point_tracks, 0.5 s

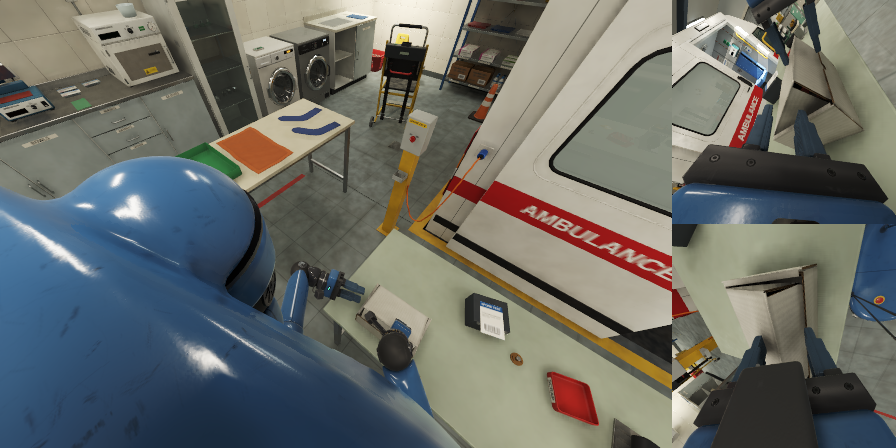R 192 349 719, 26 26 93, -53 84 -8, 56. L 82 250 793, 93 35 -6, -29 84 46, 32. Base. Camera 920, 0 -60 -80
0: (394.1, 340.2, 0.607)
1: (400.7, 321.2, 0.722)
2: (388.7, 342.2, 0.716)
10: (326.6, 281.1, 0.799)
11: (355.7, 298.6, 0.805)
12: (360.7, 288.4, 0.781)
base: (0.000, 0.000, 0.000)

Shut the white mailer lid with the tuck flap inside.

0: (389.8, 345.8, 0.632)
1: (396.8, 326.7, 0.747)
2: (385.2, 347.1, 0.741)
10: (326.4, 280.8, 0.800)
11: (355.5, 298.4, 0.805)
12: (360.5, 288.2, 0.781)
